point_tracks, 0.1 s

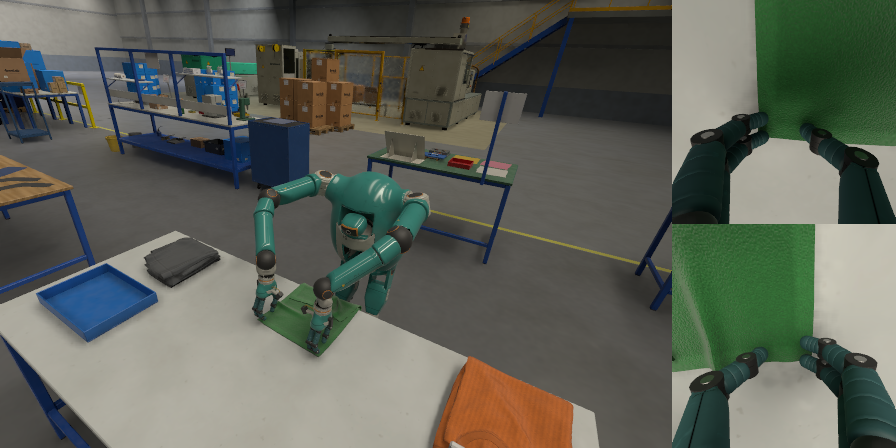R -269 344 1251, -7 91 40, -57 30 -77, 35, tips 0 -27 146, 12 25 147, -12 25 147. L -57 421 1125, -8 91 40, 55 -30 78, 34, tips 0 26 146, 12 -25 146, -12 -24 146. Base. Camera 909, 5 -89 -45
0: (265.6, 285.5, 1.203)
1: (271.3, 307.7, 1.272)
2: (261.0, 314.8, 1.230)
3: (0.000, -0.027, 0.146)
4: (0.012, 0.025, 0.147)
5: (-0.012, 0.025, 0.147)
10: (320.9, 315.8, 1.076)
11: (323.2, 338.5, 1.146)
12: (314.1, 347.5, 1.104)
13: (0.000, 0.026, 0.146)
14: (0.012, -0.025, 0.146)
15: (-0.012, -0.024, 0.146)
base: (0.000, 0.000, 0.000)

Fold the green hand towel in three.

0: (265.4, 285.9, 1.202)
1: (271.1, 308.0, 1.272)
2: (260.8, 315.2, 1.230)
3: (0.000, -0.026, 0.146)
10: (320.9, 316.1, 1.077)
11: (323.2, 338.7, 1.146)
12: (314.1, 347.8, 1.104)
13: (0.000, 0.026, 0.145)
15: (-0.012, -0.025, 0.146)
